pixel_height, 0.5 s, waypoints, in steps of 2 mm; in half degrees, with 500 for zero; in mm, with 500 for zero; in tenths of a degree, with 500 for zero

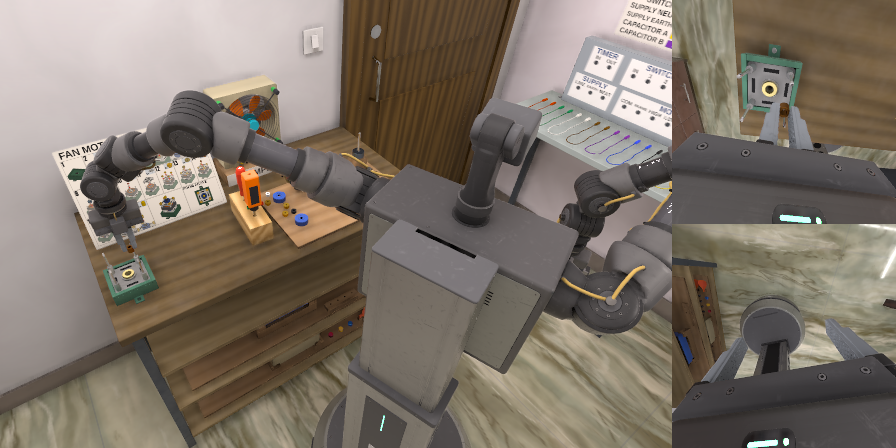R 580 847 727, 0 100 0, 81 0 -58, 110. L -524 803 784, 0 100 0, 87 0 49, 14. Base. Camera 1762, 2 67 74, 100 -2 0

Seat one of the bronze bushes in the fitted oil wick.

R548278457 L123264450500495501493 B500500499
